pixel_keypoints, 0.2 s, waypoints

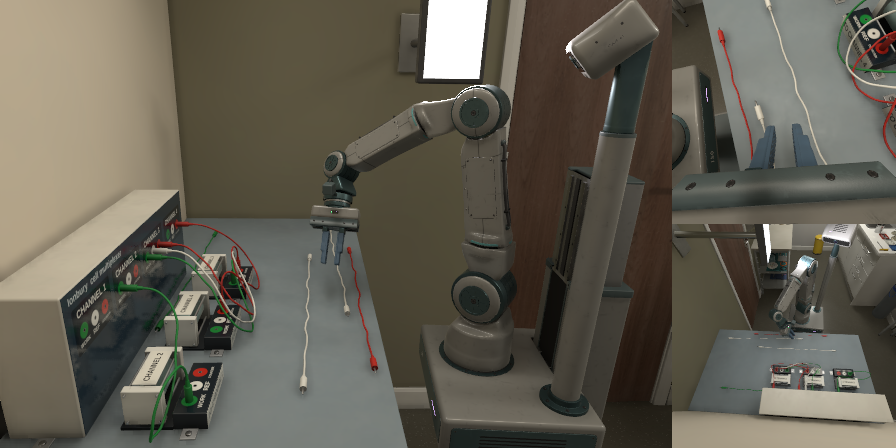R -12 81 1092, -12 97 -22, -98 -8 17, 20. Base. Camera 530, 2 -95 -32

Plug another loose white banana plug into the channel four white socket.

R508489485514566490496565485 B500500500
